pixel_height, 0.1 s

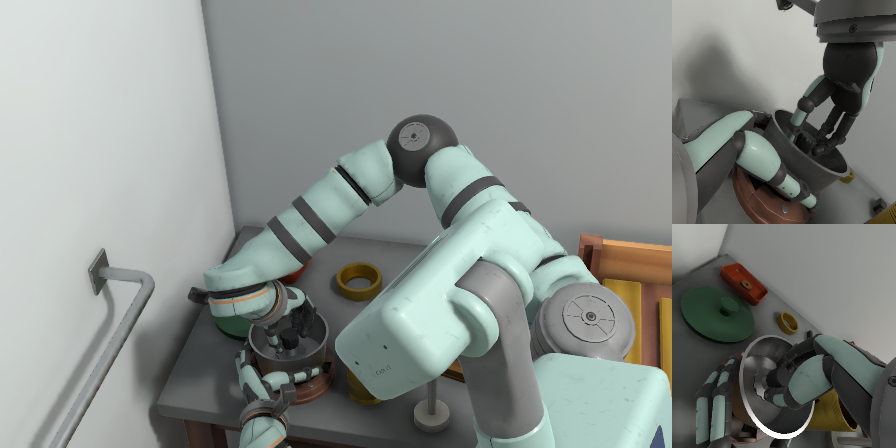R -121 1001 1014, 0 100 0, 58 0 81, 30, tips 12 18 104, 18 61 106, 3 61 106. L -124 1023 999, 57 17 81, 82 0 -57, 81, tips 12 13 102, 17 -100 98, 3 -98 102. Base. Camera 1072, -3 62 79, 100 5 0

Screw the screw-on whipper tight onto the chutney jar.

R288336072500446500499t500500500i500500500m500500500 L286355049500500500500t501495501i500503501m500502501 B500500500
